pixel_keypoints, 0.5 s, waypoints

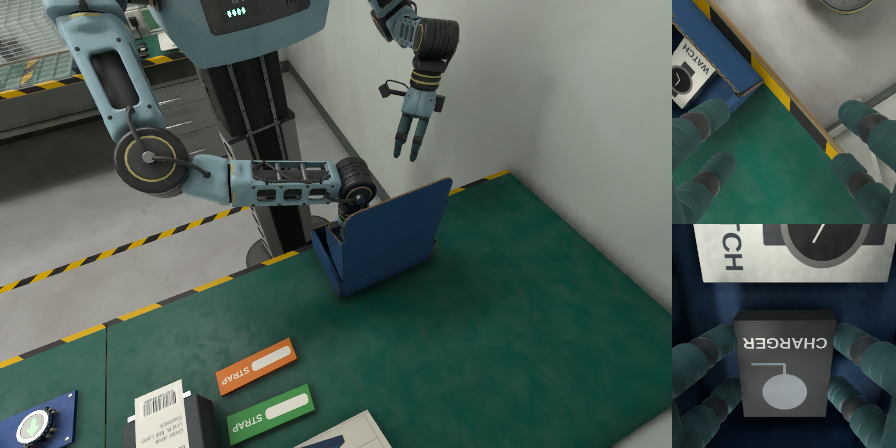R 39 60 736, 3 60 80, 41 72 -56, 50, tips 19 -32 130, 19 34 131, -19 34 131, -19 -33 131. L 169 -181 748, -9 77 63, 34 -57 75, 61, tips 19 39 131, 19 -39 131, -19 -39 131, -19 39 131. Base. Camera 659, -5 -61 -79

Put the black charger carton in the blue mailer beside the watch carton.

R514497515507524518524566506t500491500i500507500m500507500r500492500 L584305500t500500500i500500500m500500500r500500500 B500500500
